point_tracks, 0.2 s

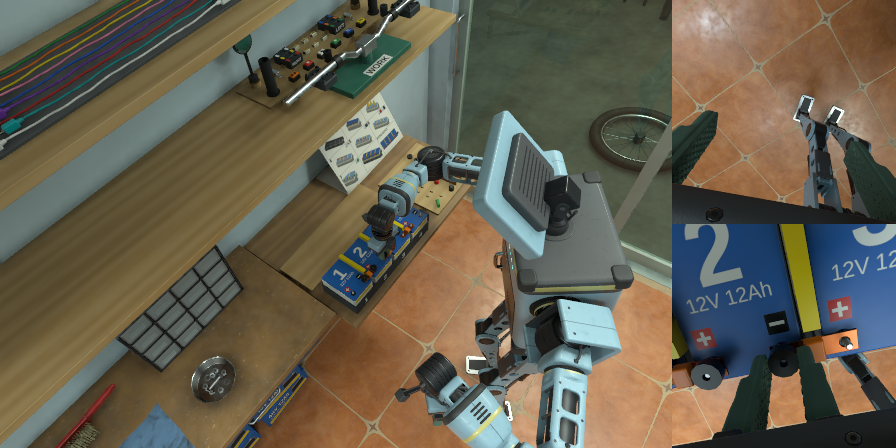R 171 104 1591, 14 60 79, 63 -67 39, 23. L 255 461 1180, 14 59 79, -5 -79 61, 104. Base. Camera 1474, -14 -60 -79
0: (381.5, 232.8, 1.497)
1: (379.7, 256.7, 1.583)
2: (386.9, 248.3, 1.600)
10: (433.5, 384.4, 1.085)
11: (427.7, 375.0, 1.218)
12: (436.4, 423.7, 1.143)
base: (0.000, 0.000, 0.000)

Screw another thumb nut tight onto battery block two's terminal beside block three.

0: (381.4, 232.7, 1.499)
1: (380.7, 253.6, 1.593)
2: (385.8, 251.4, 1.595)
10: (433.2, 384.3, 1.085)
11: (427.5, 374.9, 1.218)
12: (436.1, 423.6, 1.143)
